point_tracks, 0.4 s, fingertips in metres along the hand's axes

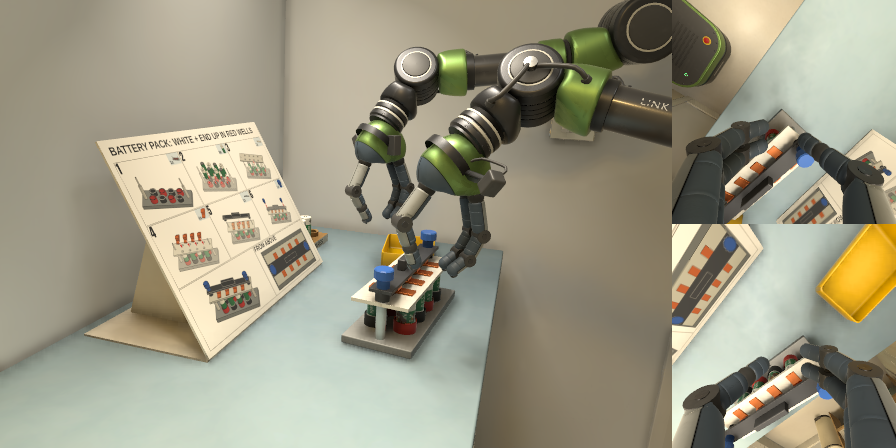R 72 -19 928, -1 97 23, 85 -12 51, 33, tips 0 -24 144, 12 25 146, -12 25 146. L 119 44 675, -19 95 23, -94 -11 -31, 31, tips 0 24 144, 12 -25 146, -12 -25 146. Base. Camera 348, 4 -97 -25
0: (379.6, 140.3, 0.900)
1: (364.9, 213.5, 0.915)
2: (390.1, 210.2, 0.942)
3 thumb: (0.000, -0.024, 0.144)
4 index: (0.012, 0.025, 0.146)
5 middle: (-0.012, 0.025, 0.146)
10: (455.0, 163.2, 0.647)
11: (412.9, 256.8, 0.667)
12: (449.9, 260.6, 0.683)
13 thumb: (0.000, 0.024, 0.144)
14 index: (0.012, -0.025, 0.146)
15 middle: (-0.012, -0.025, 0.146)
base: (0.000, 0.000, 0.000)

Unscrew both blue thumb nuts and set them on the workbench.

0: (376.9, 141.7, 0.898)
1: (360.6, 214.9, 0.914)
2: (388.4, 211.6, 0.941)
3 thumb: (0.000, -0.027, 0.146)
4 index: (0.012, 0.026, 0.147)
5 middle: (-0.012, 0.026, 0.147)
10: (462.9, 164.6, 0.673)
11: (421.3, 254.2, 0.698)
12: (463.7, 260.0, 0.704)
13 thumb: (0.000, 0.027, 0.146)
14 index: (0.012, -0.026, 0.147)
15 middle: (-0.012, -0.026, 0.147)
